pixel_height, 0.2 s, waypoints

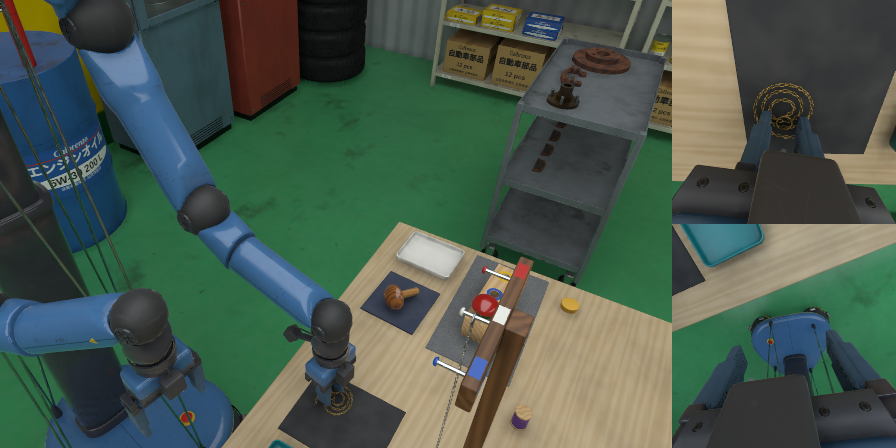R -261 777 455, 0 100 0, -66 0 -75, 94. L 1 935 579, 0 100 0, -66 0 -75, 30. Base. Camera 958, 1 65 76, 100 -1 0

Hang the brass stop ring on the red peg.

R170403181 L330392019500500500500 B500500500
